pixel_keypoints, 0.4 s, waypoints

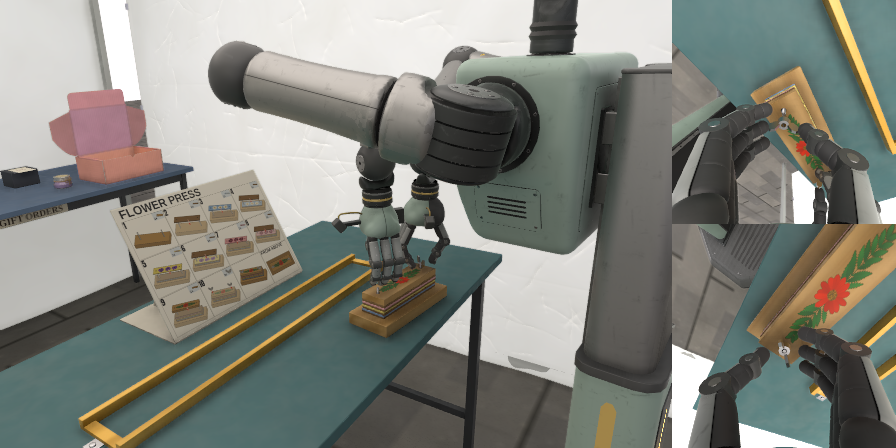R 197 77 1167, 1 94 34, -100 3 -4, 33, tips 0 -26 145, 23 24 147, 0 25 147, -23 25 147. L 91 99 1050, 6 95 31, -26 -29 92, 34, tips 0 26 145, 23 -22 146, 0 -26 147, -23 -24 146. Base. Camera 554, -3 -95 -32

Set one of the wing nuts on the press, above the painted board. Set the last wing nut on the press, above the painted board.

R584461501593532511572542483t500494500i500506500m500506500r500506500 L534493500536570493542580506t500498500i500500500m500503499r500500500 B500500500
